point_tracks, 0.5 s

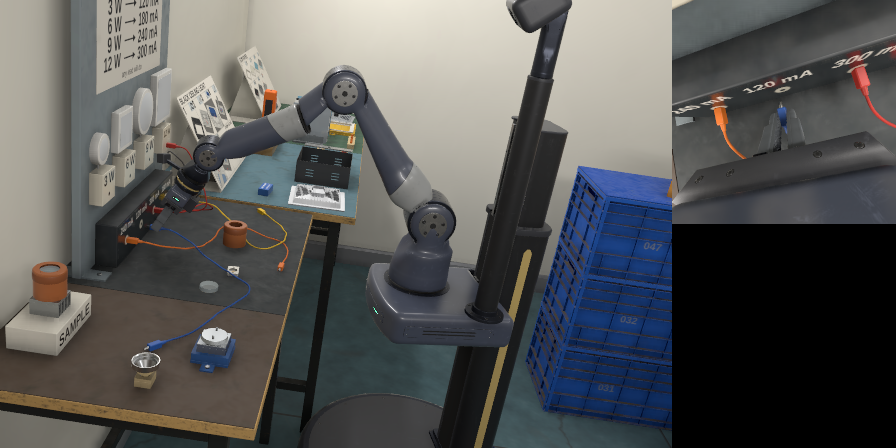R -423 1 1639, -61 73 31, 5 -36 93, 11. Base. Camera 704, 13 -92 -36
0: (184.7, 185.8, 1.602)
1: (155.4, 225.6, 1.625)
2: (159.2, 220.9, 1.654)
base: (0.000, 0.000, 0.000)

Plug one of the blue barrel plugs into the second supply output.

0: (180.8, 183.5, 1.608)
1: (152.3, 222.4, 1.636)
2: (154.8, 219.3, 1.655)
